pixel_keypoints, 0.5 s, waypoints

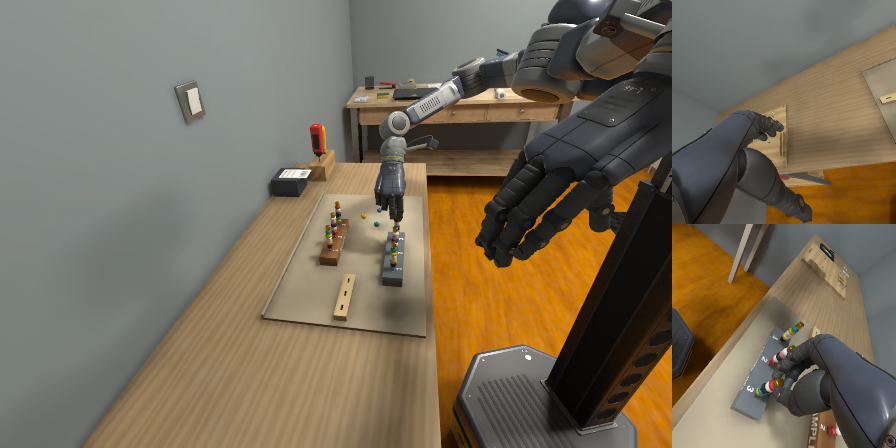R 166 -26 894, 9 83 56, -21 56 -80, 0, tips 13 39 124, 25 58 126, 6 51 124, -10 40 61, -21 40 55. L 204 6 316, 8 83 55, 98 -15 8, 96, tips 15 12 123, 21 -106 124, 4 -106 125, -13 -107 122, -28 -104 102. Base. Camera 1402, -8 -83 -55

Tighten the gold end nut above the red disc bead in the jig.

R560425499561483493557486504t503510497i498491497m500499500r500500497l500501498 L747319502 B500500500
